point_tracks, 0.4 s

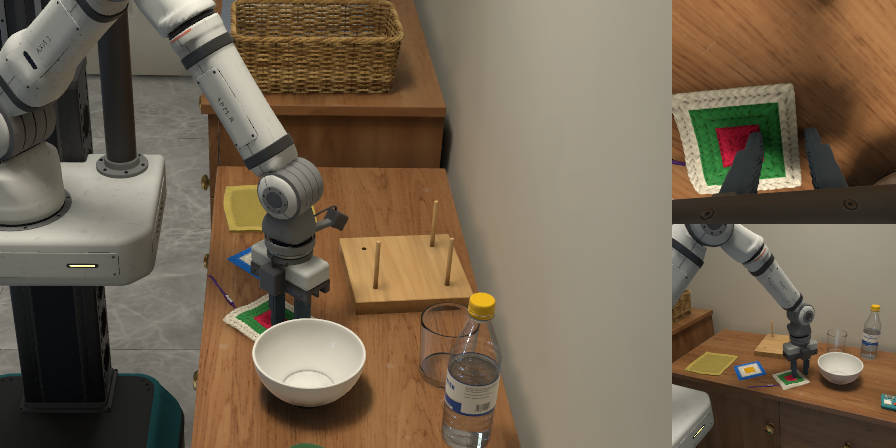R -67 144 1610, -3 86 51, 74 36 -57, 35. Camera 1773, 4 -86 -52
0: (289.0, 252.9, 1.548)
1: (274.8, 315.4, 1.625)
2: (302.2, 331.4, 1.594)

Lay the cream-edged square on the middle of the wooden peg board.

0: (288.1, 257.1, 1.550)
1: (282.5, 324.2, 1.618)
2: (292.5, 330.1, 1.606)
